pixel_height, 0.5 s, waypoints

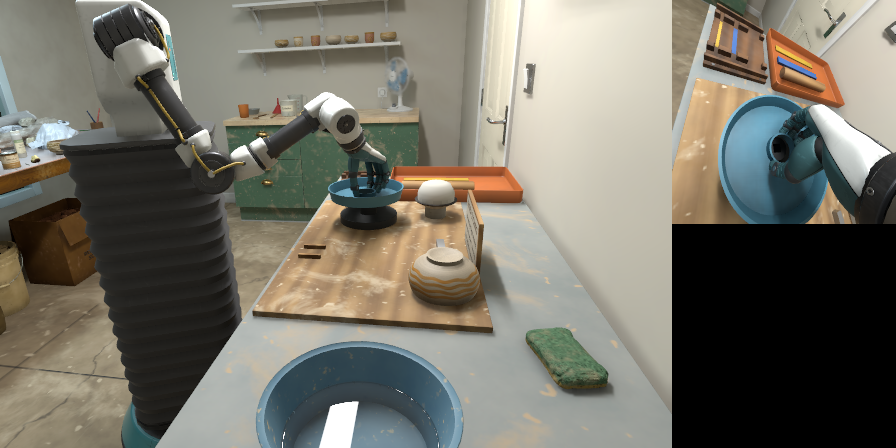R 58 317 1055, -1 100 0, 65 1 76, 46, tips 15 17 124, 21 77 125, 3 78 125, -13 70 121, -28 73 109. Base. Camera 412, -2 36 93, 100 5 0

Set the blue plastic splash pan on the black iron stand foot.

R363191088500501499485t500520496i499488498m500492498r500498500l500500500 B500500500
